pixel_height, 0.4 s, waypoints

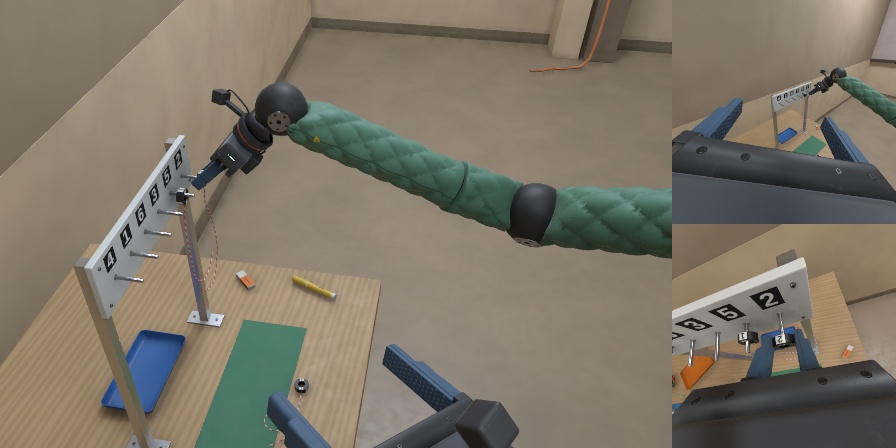R -240 645 918, -72 69 3, 17 14 98, 29. L 8 408 295, -62 7 78, 77 26 59, 110. Camera 1077, 0 63 77, 100 0 0

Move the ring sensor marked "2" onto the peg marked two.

R192177429500500500494 L343384669500500500500
